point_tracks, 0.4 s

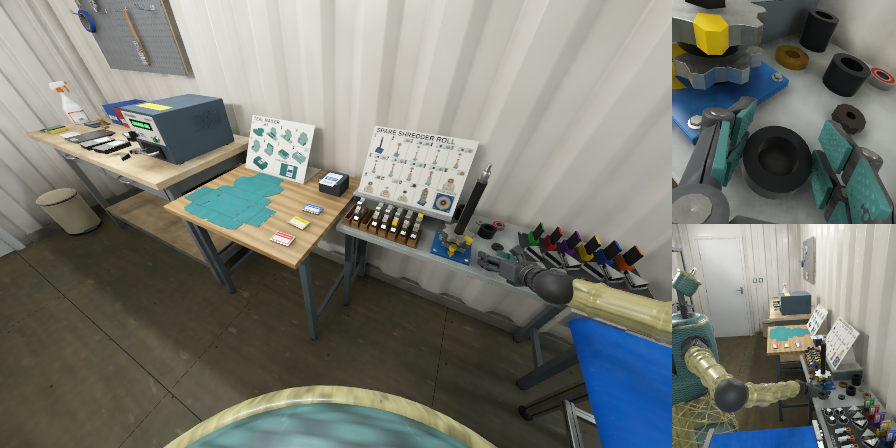R 565 125 814, -4 -17 98, 100 -2 3, 59. Base. Camera 616, 0 -76 -64
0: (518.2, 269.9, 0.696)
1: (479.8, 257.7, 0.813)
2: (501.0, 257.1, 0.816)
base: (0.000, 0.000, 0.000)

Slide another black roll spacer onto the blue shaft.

0: (519.9, 267.6, 0.689)
1: (482.2, 255.6, 0.806)
2: (501.0, 255.1, 0.808)
